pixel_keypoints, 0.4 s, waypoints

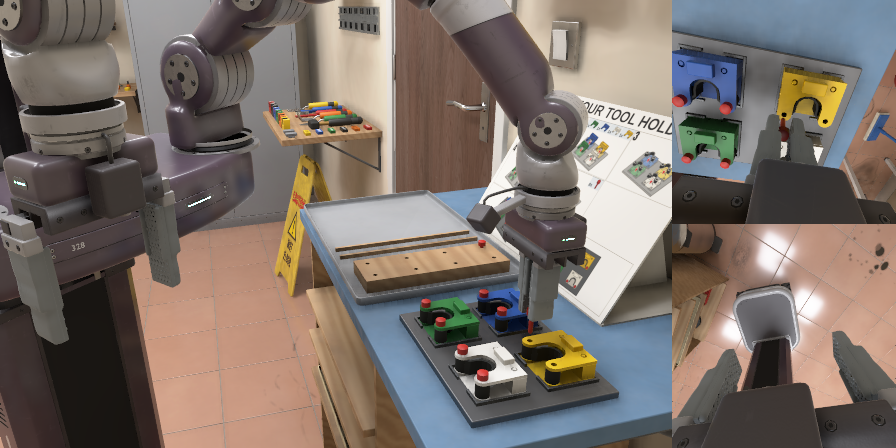R -181 57 461, 4 93 37, -59 32 -74, 94. L 244 100 697, 4 93 36, 23 34 -91, 11. Base. Camera 444, -4 -93 -37

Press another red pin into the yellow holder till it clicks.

R247388500333564500209651500 L706488500702630508692619493 B500500500
